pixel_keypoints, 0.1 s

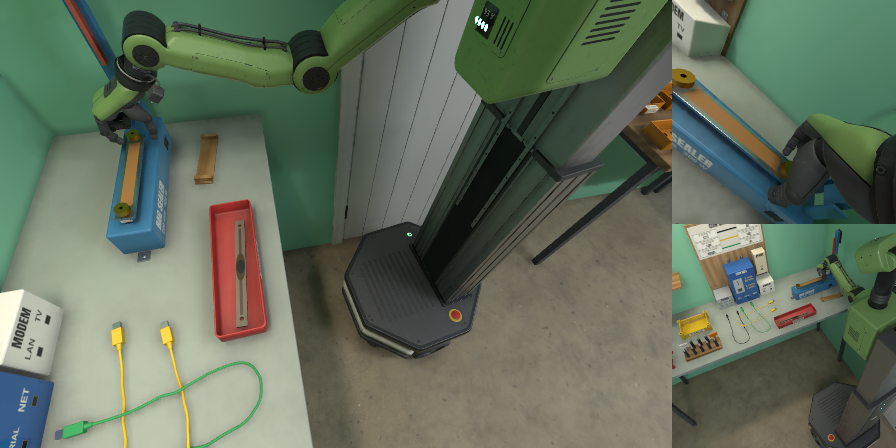R -422 -183 688, -7 43 90, -96 20 -17, 32, tips 15 14 124, 15 79 125, 6 44 74, -10 40 66. Base. Camera 1419, 4 -55 -84

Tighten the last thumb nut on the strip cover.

R264297509308360508285366510t500500500i500500500m500500500r500500500 B500500500
